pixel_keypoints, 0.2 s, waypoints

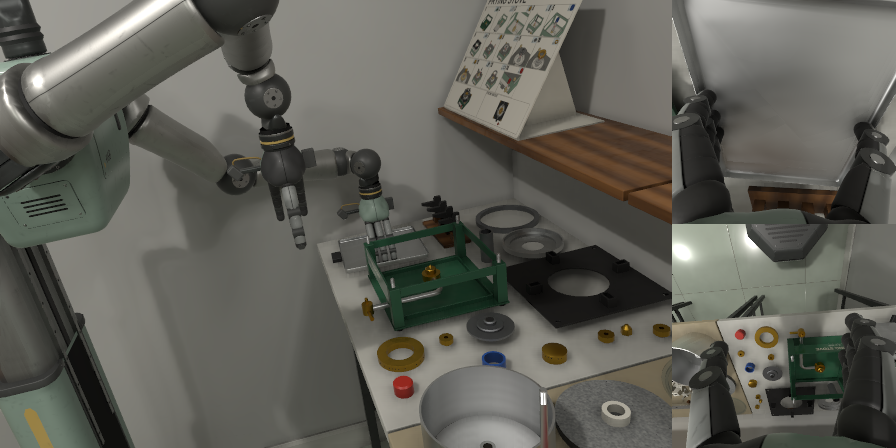R -74 0 979, 17 91 38, -17 -36 92, 126, tips 0 -75 145, 23 74 147, 0 74 147, -23 74 147. L 118 62 1447, 18 92 34, -10 -33 94, 126, tips 0 88 136, 23 -79 144, 0 -79 144, -23 -79 144. Base. Camera 1448, -17 -91 -38

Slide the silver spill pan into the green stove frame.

R445405500 L535462496537512496546539495t500516488i500488493m500488493r500488493 B500500500
